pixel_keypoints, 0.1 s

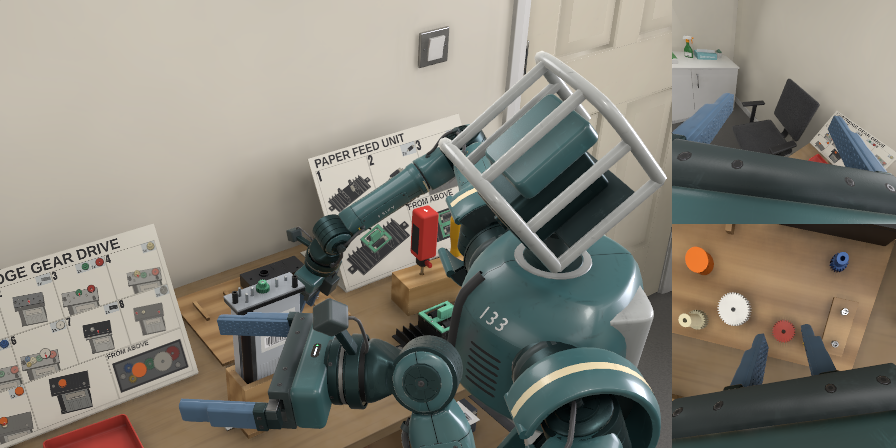R -67 168 1922, -29 71 64, 53 -44 72, 40. L -119 137 907, -97 0 23, 19 -56 80, 110. Base. Camera 1184, 0 -86 -52

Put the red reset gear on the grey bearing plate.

R480567505 L497716500 B500500500
